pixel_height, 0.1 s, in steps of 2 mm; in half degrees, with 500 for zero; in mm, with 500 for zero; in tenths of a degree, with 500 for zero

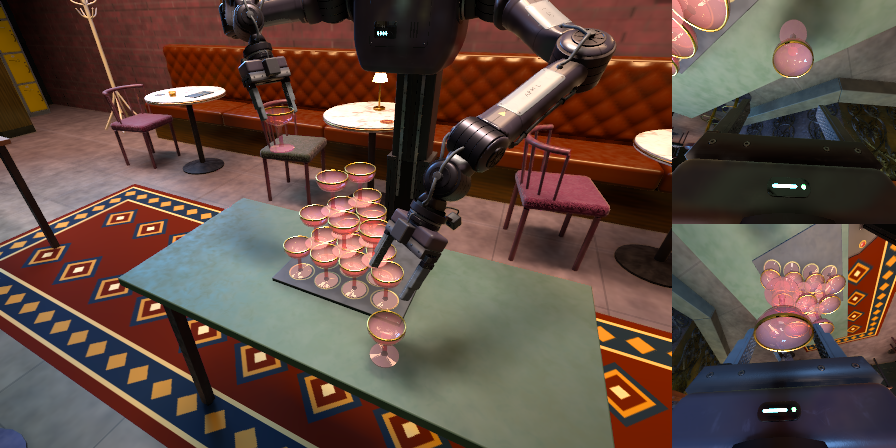R -149 217 875, 28 91 -30, 74 0 67, 79. L 94 443 511, -46 86 -22, 43 0 -90, 96. Base. Camera 1399, -1 53 85, 100 2 0

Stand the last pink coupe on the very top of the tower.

R294113591500501500492 L390294458500493501500 B500500500
